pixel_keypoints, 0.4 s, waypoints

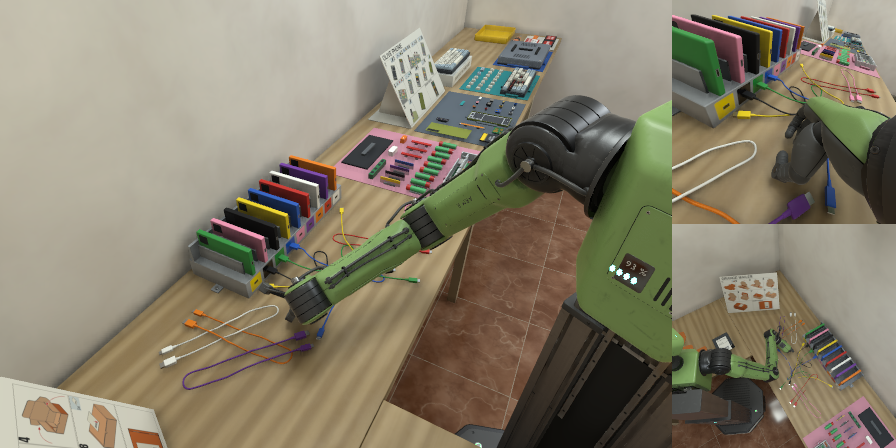R -93 194 996, -34 64 69, 36 -59 72, 13, tips 17 27 106, 17 67 108, 6 43 74, -10 40 66. Base. Camera 789, -2 -78 -63

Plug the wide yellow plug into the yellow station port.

R482571485462619489467607484t500500500i500500500m500500500r500500500 B500500500
